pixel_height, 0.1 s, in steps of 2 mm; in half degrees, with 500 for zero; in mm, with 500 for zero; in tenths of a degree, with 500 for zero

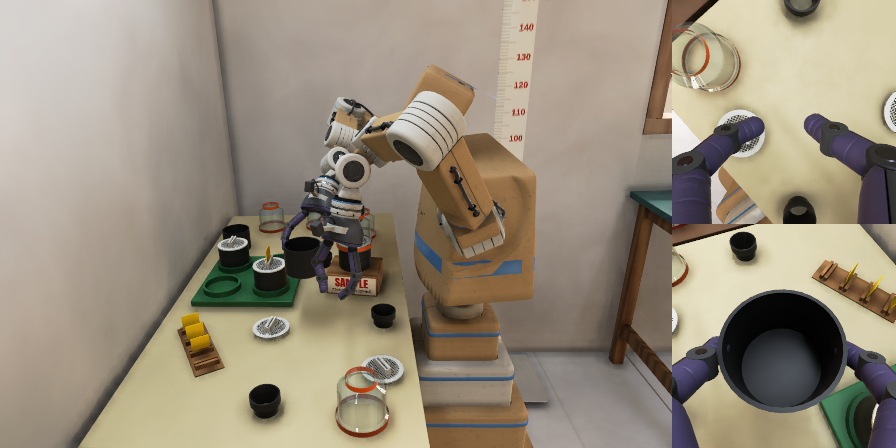R -97 476 1044, -36 68 -64, -87 0 49, 80, tips 0 -50 146, 0 47 147. L -25 478 847, -19 95 -23, -77 0 63, 30, tips 0 23 146, 0 -23 146. Base. Camera 1431, -2 37 93, 100 4 0

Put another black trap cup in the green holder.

R302247477500500500485t500518499i500473496 L333288476t500500500i500500500 B499469501
